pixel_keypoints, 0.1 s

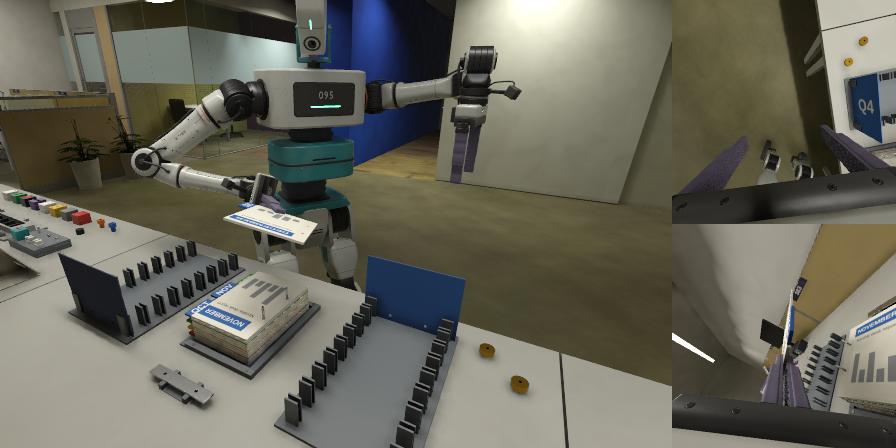R -133 -24 808, 45 29 -84, -29 94 17, 4. L 323 -131 894, -1 93 38, -53 31 -79, 128. Base. Camera 512, 1 -93 -38

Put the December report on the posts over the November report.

R430480529439496526437505526 L632350500 B500500500
